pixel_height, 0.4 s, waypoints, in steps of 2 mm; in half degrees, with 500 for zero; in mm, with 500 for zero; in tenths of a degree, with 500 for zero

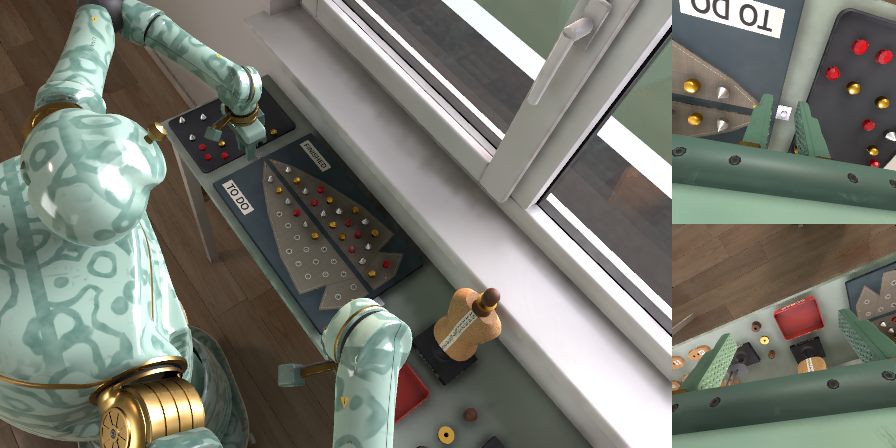R 74 753 168, 0 100 0, -44 0 90, 110. L -135 997 757, 0 100 1, -59 0 81, 25. Base. Camera 1847, 6 87 49, 100 -7 0

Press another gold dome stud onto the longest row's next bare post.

R348385547500500500500 L212117416500500501500 B500500500
